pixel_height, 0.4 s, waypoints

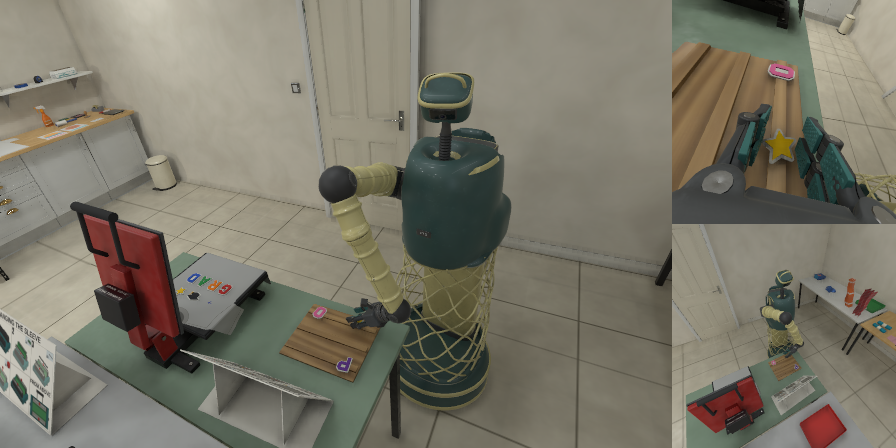R -36 1090 981, -64 61 47, 59 1 80, 44. Base. Camera 1149, -6 55 83, 99 11 0

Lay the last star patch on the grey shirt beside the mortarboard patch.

R320301134500500500496
